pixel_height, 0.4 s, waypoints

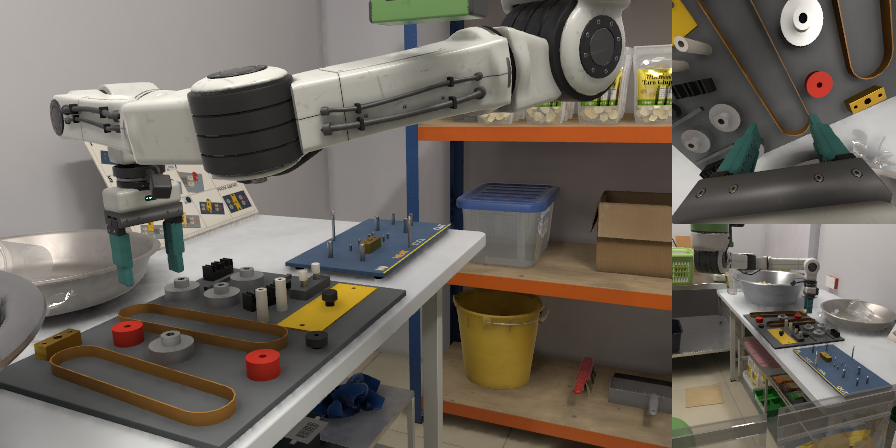R -275 259 870, 1 100 1, -72 1 -70, 68. Base. Camera 348, -1 23 97, 100 4 0

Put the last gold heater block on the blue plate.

R053307070500461501500
